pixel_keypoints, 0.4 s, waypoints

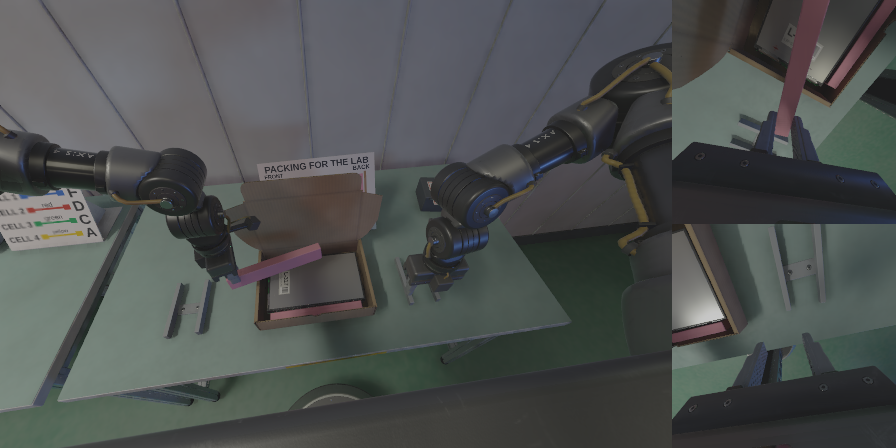R 200 148 586, 0 63 78, 99 -10 9, 50. L -245 120 606, 0 63 77, 39 71 -58, 21. Camera 704, 0 -63 -78

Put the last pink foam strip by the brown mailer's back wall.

R601554500 L427510610437560598437543590
